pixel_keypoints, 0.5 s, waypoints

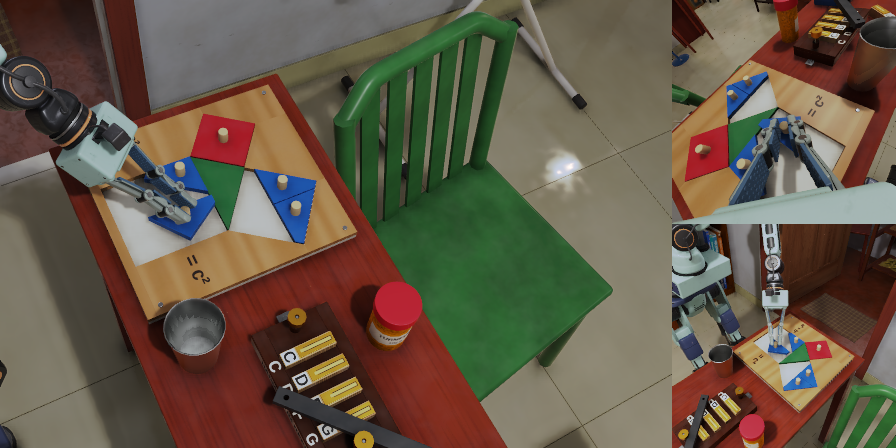R -232 -27 1143, 61 54 58, -24 83 -51, 14. Camera 1057, 11 -49 -86

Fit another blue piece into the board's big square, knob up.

R285430486351464498351481504
